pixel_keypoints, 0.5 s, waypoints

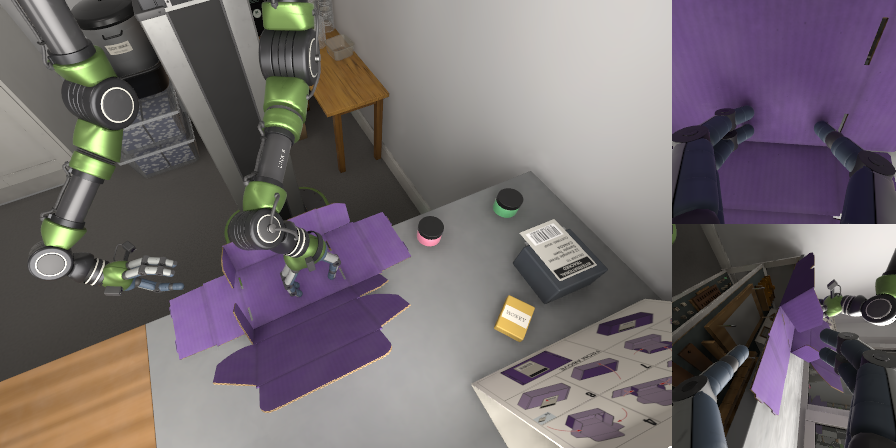R -380 125 814, 99 6 15, 15 -55 -82, 79, tips 0 -49 146, 12 47 147, -12 47 147. L -51 131 802, 11 65 75, 93 -34 16, 66, tips 0 43 145, 12 -41 146, -12 -41 146. Base. Camera 753, -8 -55 -83

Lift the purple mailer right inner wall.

R286604465349617473338590463t500500500i500500500m500500500 L469540510493576508462595509t500499501i500499500m500500500 B500500500
